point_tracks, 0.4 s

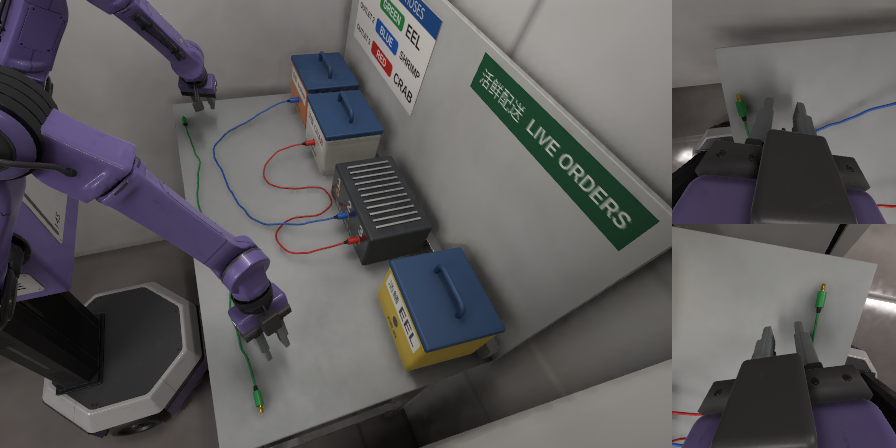R -119 235 704, 17 81 56, -76 47 -45, 30. L -405 -376 1131, -13 21 97, 99 3 12, 30. Base. Camera 797, 12 -59 -80
0: (255.4, 301.2, 0.638)
1: (284.1, 336.4, 0.716)
2: (262.4, 352.4, 0.693)
10: (195.1, 79.1, 1.015)
11: (213.0, 102.5, 1.134)
12: (196.2, 101.3, 1.128)
base: (0.000, 0.000, 0.000)

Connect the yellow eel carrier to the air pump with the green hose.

0: (244.2, 337.3, 0.612)
1: (269.9, 377.7, 0.680)
2: (243.2, 388.5, 0.664)
10: (176.4, 83.1, 1.003)
11: (191.1, 104.7, 1.124)
12: (173.8, 106.7, 1.109)
